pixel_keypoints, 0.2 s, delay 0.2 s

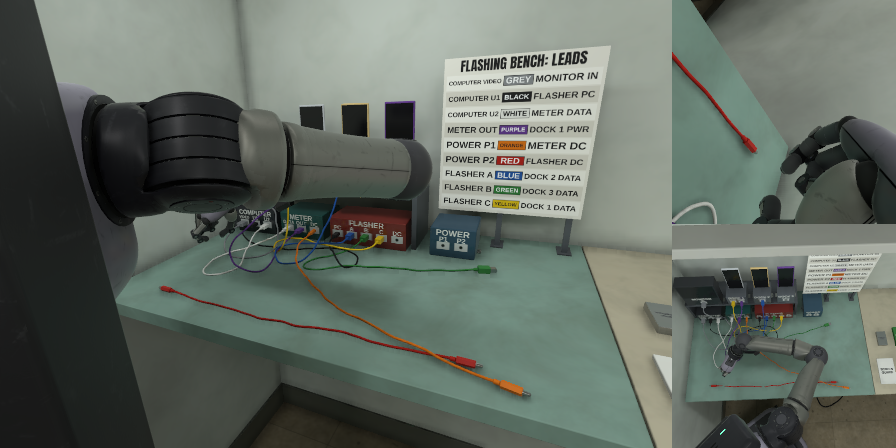R -248 30 759, -28 73 63, -74 25 -62, 12, tips 14 22 91, 14 57 92, 5 36 62, -8 34 55. Base. Camera 362, -5 -94 -33

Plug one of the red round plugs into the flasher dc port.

R350477490348545475336553473t500500500i499500500m500500500r500499500 B500500500
